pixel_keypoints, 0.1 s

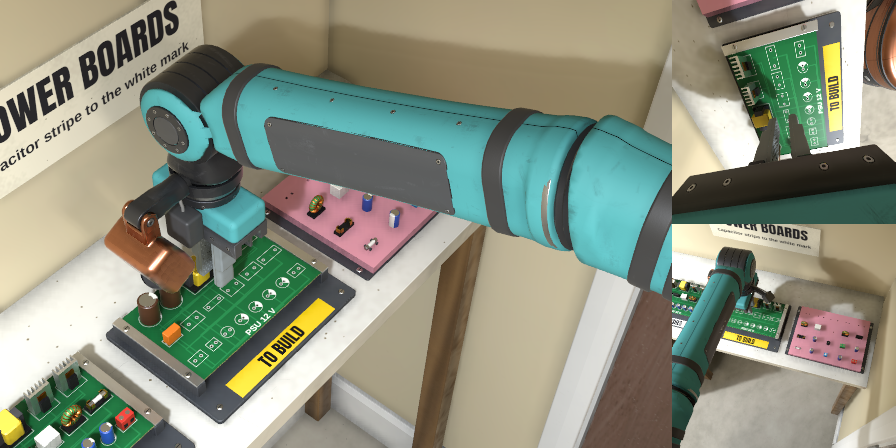R -127 46 1067, -3 68 73, 78 48 -41, 15. Camera 873, 3 -68 -73

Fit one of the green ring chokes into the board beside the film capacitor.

R416387534407497532431519532
